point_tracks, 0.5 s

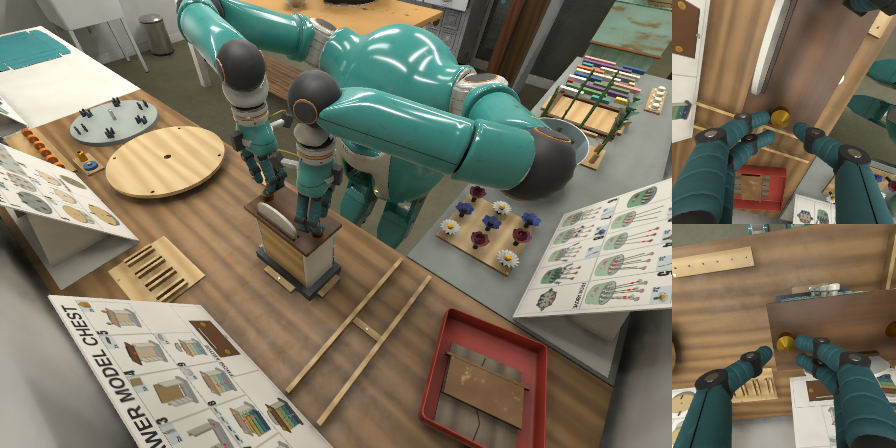R -150 -88 653, -2 66 75, 71 54 -45, 25, tips 0 -22 146, 12 20 146, -12 20 147. L -32 -12 591, -2 65 76, 38 -70 61, 22, tips 0 19 145, 12 -24 148, -12 -17 145. Base. Camera 668, 1 -65 -76
0: (253.6, 130.6, 0.563)
1: (257.4, 176.0, 0.663)
2: (270.3, 186.2, 0.643)
3: (0.000, -0.022, 0.146)
4: (0.012, 0.020, 0.146)
5: (-0.012, 0.020, 0.147)
10: (316.2, 167.0, 0.500)
11: (322.5, 209.5, 0.604)
12: (313.4, 224.7, 0.578)
13: (0.000, 0.019, 0.145)
14: (0.012, -0.024, 0.148)
15: (-0.012, -0.017, 0.145)
base: (0.000, 0.000, 0.000)

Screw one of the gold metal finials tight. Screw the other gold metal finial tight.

0: (242.5, 95.3, 0.542)
1: (246.9, 148.7, 0.640)
2: (262.5, 156.7, 0.623)
3: (0.000, -0.021, 0.146)
4: (0.012, 0.019, 0.147)
10: (328.1, 132.3, 0.461)
11: (332.8, 183.6, 0.565)
12: (323.0, 199.7, 0.538)
13: (0.000, 0.022, 0.146)
14: (0.012, -0.021, 0.147)
15: (-0.012, -0.020, 0.146)
